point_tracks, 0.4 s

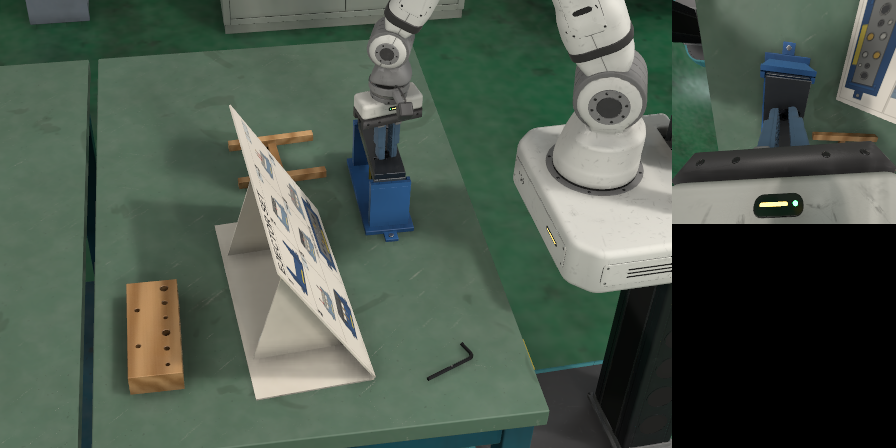R 89 -132 1996, -1 75 66, -94 23 -27, 12. Base. Camera 2195, 1 -75 -66
0: (387.6, 93.2, 1.917)
1: (393.2, 147.2, 2.001)
2: (376.9, 150.9, 1.992)
base: (0.000, 0.000, 0.000)

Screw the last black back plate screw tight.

0: (387.9, 93.0, 1.918)
1: (390.3, 150.6, 1.993)
2: (380.3, 147.2, 2.001)
